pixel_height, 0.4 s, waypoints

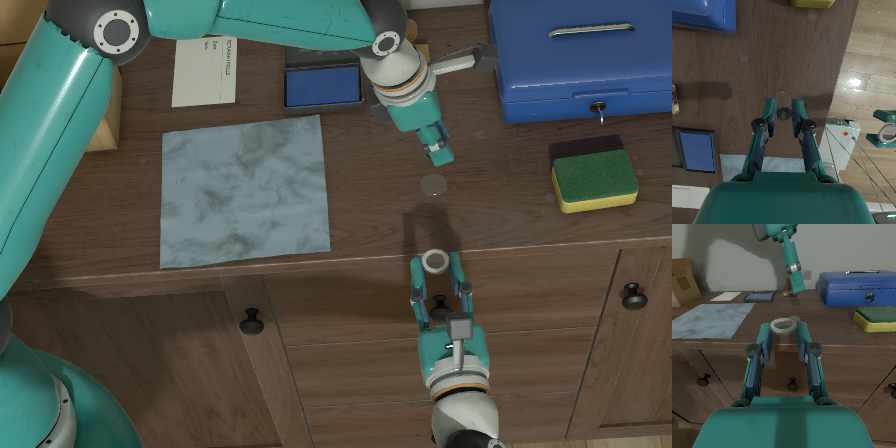R 28 1015 581, -11 0 99, 99 0 11, 30. L 40 987 743, 29 96 4, 12 0 -99, 20. Camera 1080, -7 84 54, 100 9 0

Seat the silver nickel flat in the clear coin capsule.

R435270065500500500491 L439197118499500500497
